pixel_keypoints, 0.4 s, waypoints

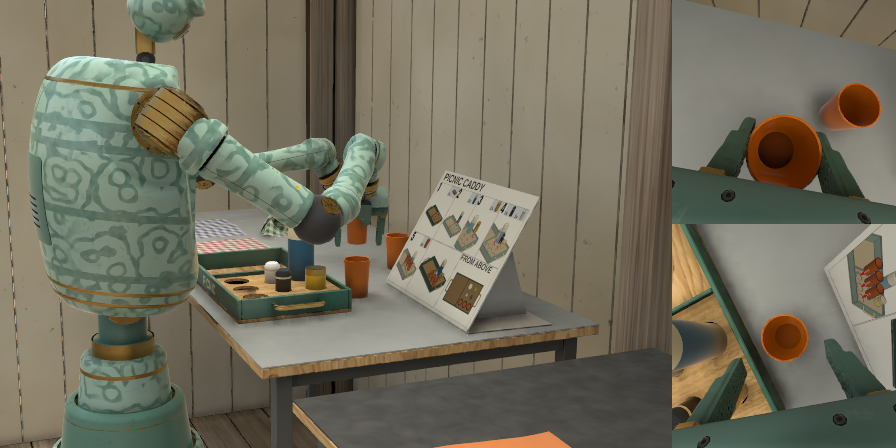R 49 34 2068, -5 86 51, 99 -2 14, 80. L 64 -14 2418, 53 78 34, 34 17 -92, 58. Base. Camera 556, 0 -98 -19

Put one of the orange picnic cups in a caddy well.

R525451500 L467425485492488473495482473 B500500500
